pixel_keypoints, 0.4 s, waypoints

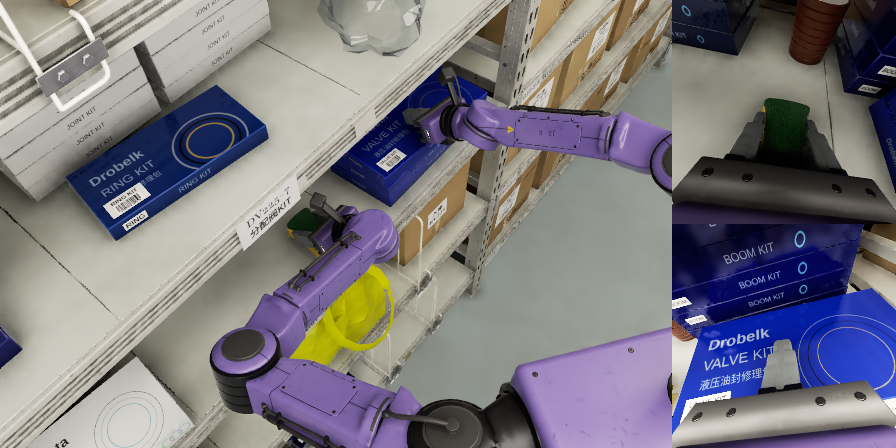R 152 -218 1239, -52 -22 82, 75 -57 33, 0. L -52 6 1210, -56 -7 82, 66 -64 39, 49. Camera 1900, -8 -58 -81

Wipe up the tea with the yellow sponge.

R612347504570345504577338504 L532495512507475510486504513
